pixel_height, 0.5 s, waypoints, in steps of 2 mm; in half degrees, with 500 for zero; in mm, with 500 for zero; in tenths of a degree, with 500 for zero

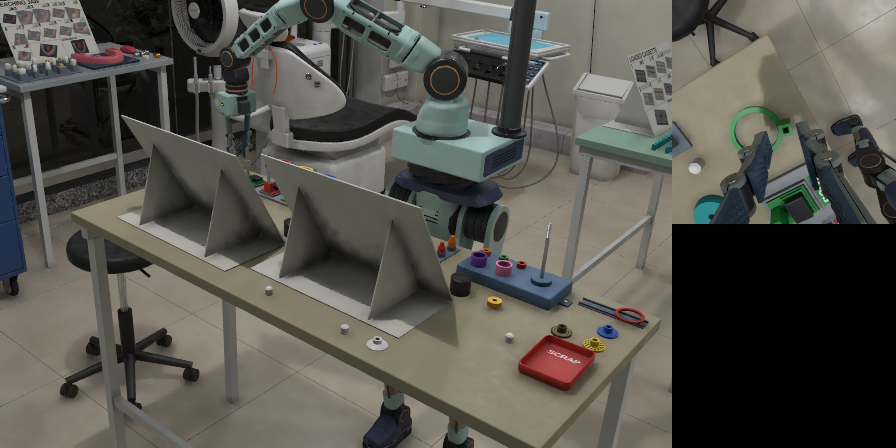R -265 749 2140, 1 100 0, 82 -1 57, 30. Base. Camera 1676, 1 41 91, 100 -3 0

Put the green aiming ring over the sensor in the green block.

R239163444500501500500
